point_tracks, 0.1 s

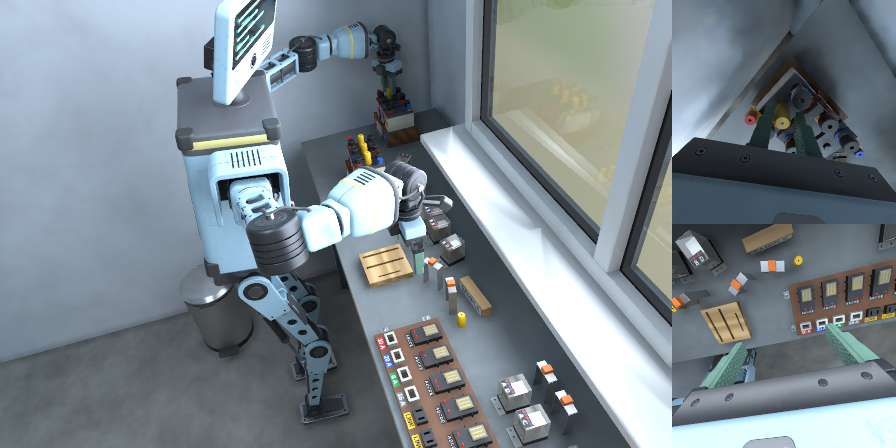R 173 64 1212, 15 74 66, 23 62 -75, 110. L 205 -517 2002, 16 74 65, 67 41 -62, 28. Base. Camera 1113, -15 -74 -65
0: (405.8, 211.8, 1.133)
1: (400.2, 232.7, 1.261)
2: (418.8, 269.7, 1.163)
10: (385.5, 59.2, 1.924)
11: (393.0, 90.3, 1.987)
12: (383.8, 87.2, 2.017)
base: (0.000, 0.000, 0.000)

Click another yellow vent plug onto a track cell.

0: (405.9, 211.8, 1.133)
1: (400.3, 232.8, 1.261)
2: (418.8, 269.8, 1.164)
10: (385.3, 59.4, 1.925)
11: (393.4, 90.7, 1.986)
12: (382.9, 87.2, 2.020)
